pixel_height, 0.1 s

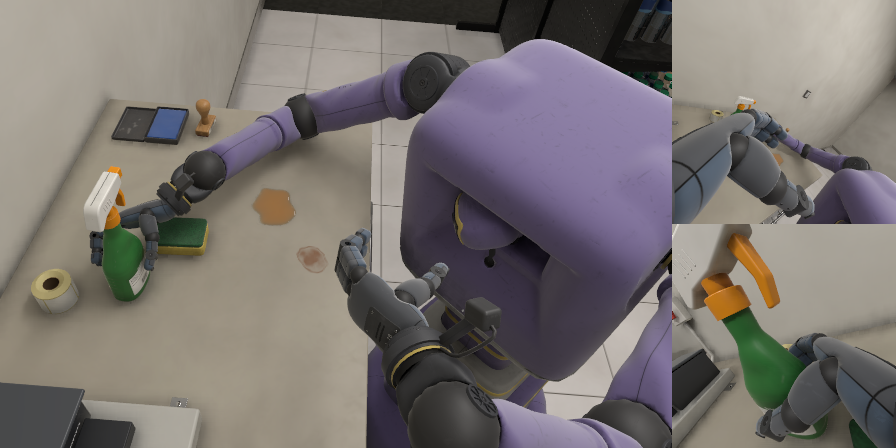R -305 733 547, -9 43 -90, -99 0 10, 68, tips 17 -1 105, 26 82 107, 7 82 107. L 95 463 359, 37 31 88, 92 -1 -39, 74, tips 17 5 106, 26 -85 107, 7 -85 107. Camera 797, 4 75 66, 100 -6 0

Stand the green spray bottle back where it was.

R125258064500501500500t500501500i500500500m500500500 L398258334500500500501t499500499i500500500m500501500
